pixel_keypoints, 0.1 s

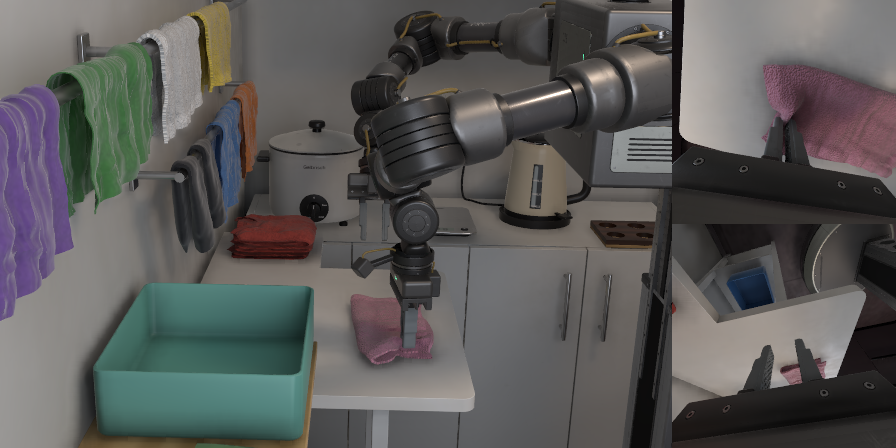R 76 21 1832, -3 99 -13, 100 2 -1, 31. L 116 185 1475, -2 95 32, -12 -32 94, 6. Base. Camera 645, 1 -95 -30

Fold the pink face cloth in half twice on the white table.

R538427500 L573544503569645498571652502 B500500500
